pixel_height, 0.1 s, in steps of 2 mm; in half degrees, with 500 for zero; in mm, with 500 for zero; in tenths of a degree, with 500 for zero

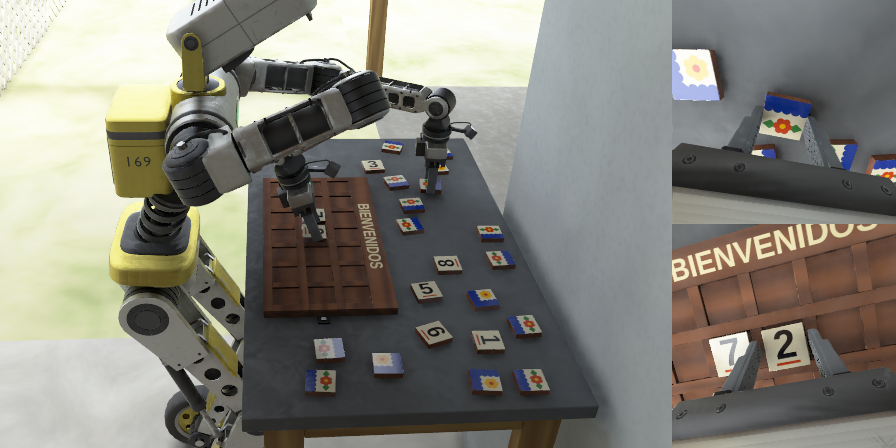R -11 881 1328, 34 94 3, 9 0 -100, 58. L 266 896 1565, 0 100 0, -4 0 -100, 50. Base. Camera 1740, 2 55 84, 100 -4 0

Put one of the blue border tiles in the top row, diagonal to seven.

R317219439500495501500 L427175432500500500491 B500500500
